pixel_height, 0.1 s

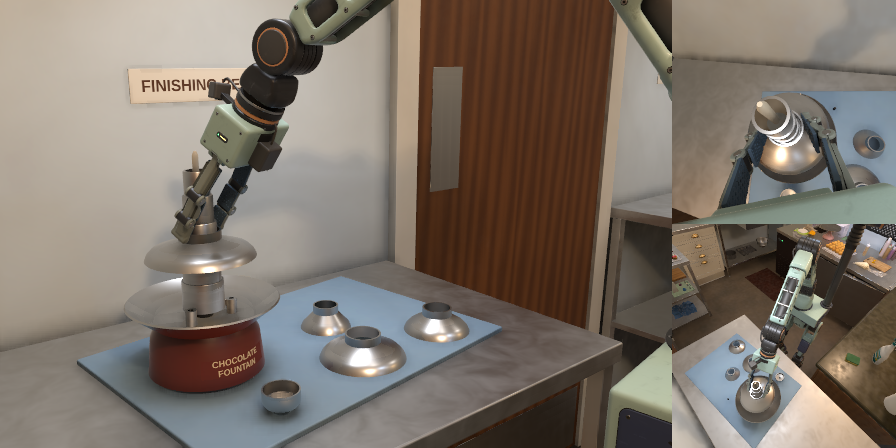R -191 208 877, -48 84 27, 49 0 87, 61. Base. Camera 444, 0 24 97, 100 1 0

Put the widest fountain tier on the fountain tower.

R202222235500500500490 B500500500
